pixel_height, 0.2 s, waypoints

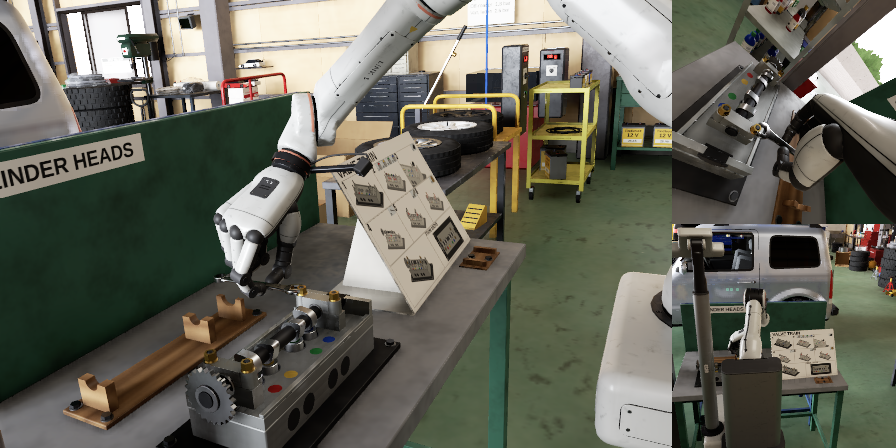R -138 368 852, -14 99 3, -56 -5 -82, 0, tips 24 52 154, 26 81 156, 9 64 89, -14 62 79, -31 59 72. Base. Camera 476, -2 29 96, 100 6 0

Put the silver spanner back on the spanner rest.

R264291109500496500501t502511495i502488494m500500500r500500500l501500500 B500500500
